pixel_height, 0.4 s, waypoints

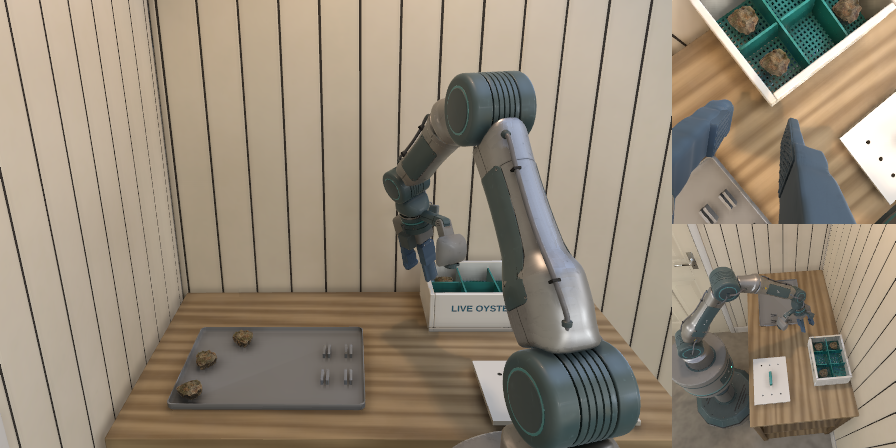R 205 578 1217, 26 95 19, 57 1 -82, 52. Base. Camera 755, -1 35 94, 100 2 0

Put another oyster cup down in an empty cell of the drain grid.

R376282170502447500503 B500500500
